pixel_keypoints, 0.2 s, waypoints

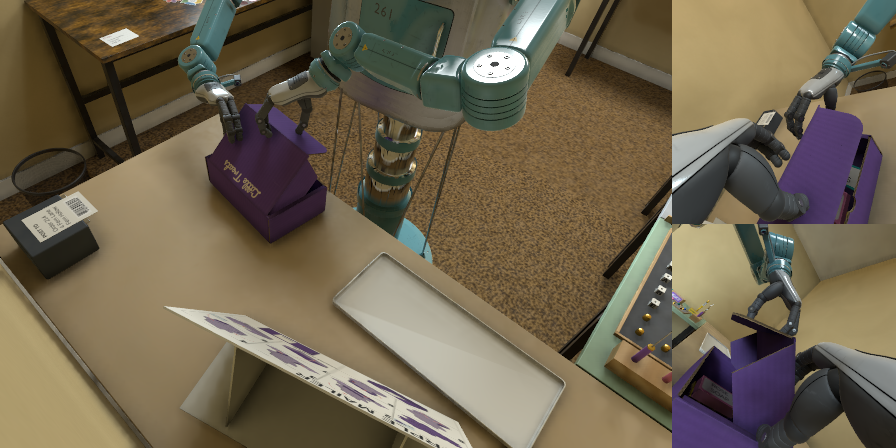R -228 -190 1022, 25 96 13, 36 3 -93, 65, tips 15 8 123, 21 88 125, 4 88 125. L -108 -197 953, -18 65 73, 96 -5 28, 49, tips 15 -15 124, 21 -79 125, 4 -79 125. Base. Camera 790, 8 -65 -76

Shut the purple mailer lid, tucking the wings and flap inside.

R382295506394379512401370498t500485497i500500500m500500500 L459288511461365508432361506t499498500i500500500m500499500 B500500500
